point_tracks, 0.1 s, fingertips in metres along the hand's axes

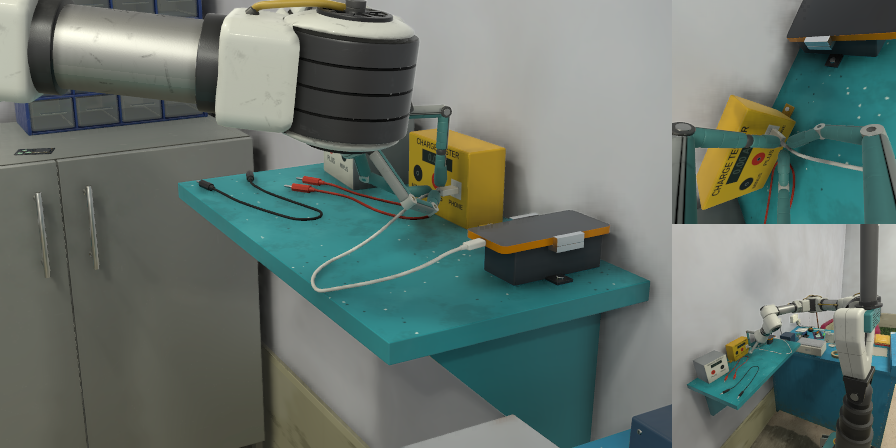R 142 -28 1180, 69 56 45, -63 78 0, 11, tips 0 -12 167, 10 6 167, -10 6 167. Camera 375, -1 -95 -31
0: (383.4, 144.6, 1.125)
1: (454.1, 191.7, 1.180)
2: (438.8, 210.7, 1.180)
3 thumb: (0.000, -0.012, 0.167)
4 index: (0.010, 0.006, 0.167)
5 middle: (-0.010, 0.006, 0.167)

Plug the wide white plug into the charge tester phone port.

0: (383.6, 144.6, 1.125)
1: (456.3, 189.3, 1.180)
2: (437.2, 212.9, 1.179)
3 thumb: (0.000, -0.015, 0.168)
4 index: (0.014, 0.008, 0.168)
5 middle: (-0.013, 0.008, 0.167)
